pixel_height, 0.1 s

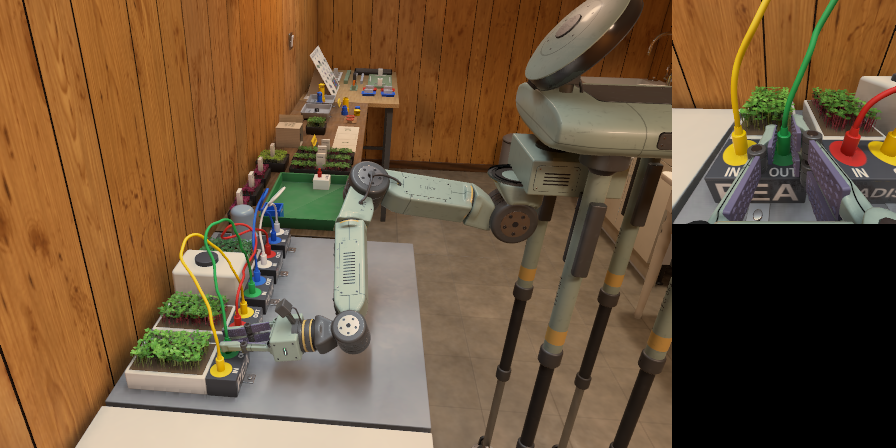R -198 679 811, -98 19 9, 9 -1 100, 17. Base. Camera 751, 1 45 89, 100 -2 0

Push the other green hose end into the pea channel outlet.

R230339074500500500540 B500500500
